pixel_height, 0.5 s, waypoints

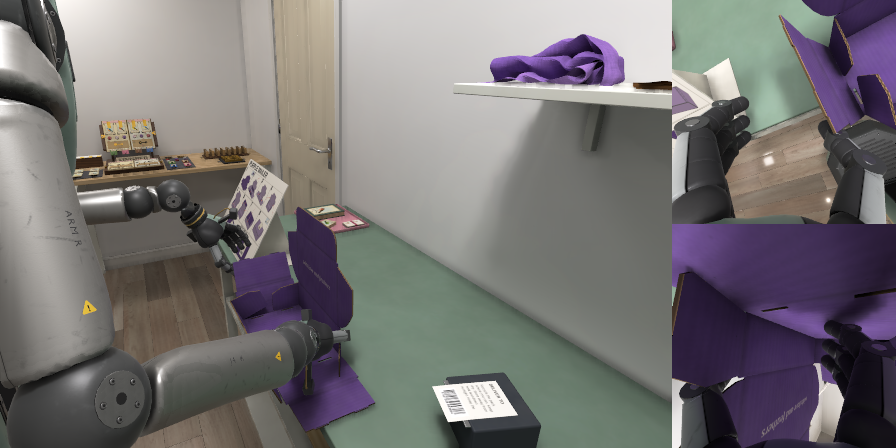R -38 548 739, 15 55 82, -99 15 7, 90, tips 0 -55 145, 23 53 146, 0 52 147, -23 53 147. L -267 472 983, 50 82 28, 2 31 -95, 80, tips 0 50 145, 23 -48 147, 0 -48 146, -23 -48 147. Base. Camera 591, 0 36 93, 100 1 0

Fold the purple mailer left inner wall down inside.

R319341031499501495498t500502500i500495502m500500500r500500500 L239265124456432483498t500499500i500500500m500501500r500500500 B500500500
